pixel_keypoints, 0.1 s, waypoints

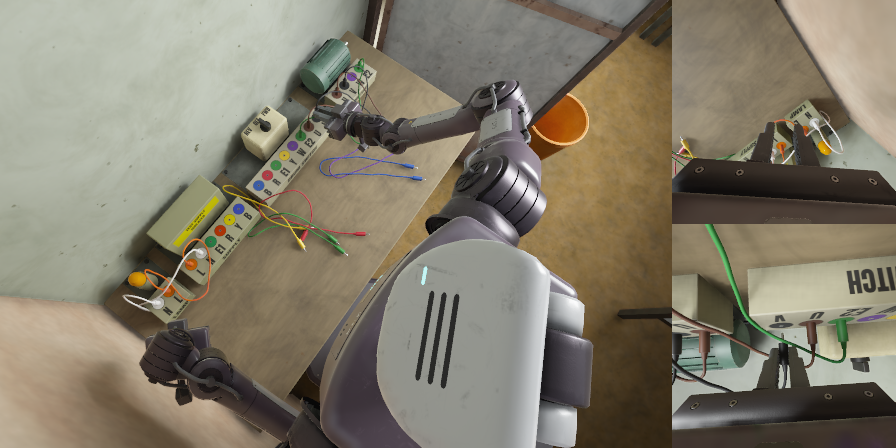R -49 -332 1145, -74 -39 55, -59 78 -23, 11. L -324 245 840, -21 13 97, -97 12 -23, 24. Base. Camera 1939, 5 -25 -97

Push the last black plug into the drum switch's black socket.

R513349508485331507480338510 L342681500341668500362663500 B500500500
